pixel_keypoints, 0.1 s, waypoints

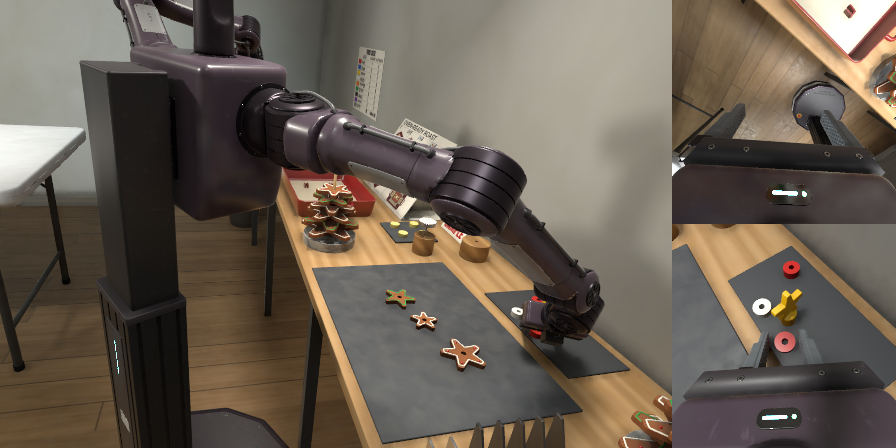R 431 222 926, 12 38 92, 96 20 -20, 42. L -280 -300 1354, -10 91 40, 72 35 -60, 110. Base. Camera 555, 10 -91 -40

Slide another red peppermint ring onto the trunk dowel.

R719638500689649498711658502 L411296500423362500398349500 B500500500
